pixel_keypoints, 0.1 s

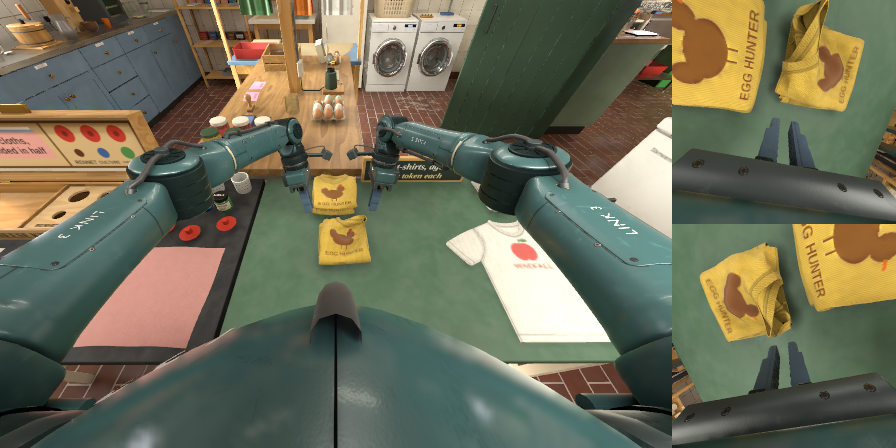R 107 -56 652, -13 81 56, 1 -57 82, 14. L -80 -51 655, 19 82 53, 1 54 -84, 14. Base. Head 0 50. Camera 547, 0 -64 -77

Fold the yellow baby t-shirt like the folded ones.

R543412471534476482533464492 L460414500 B500500500
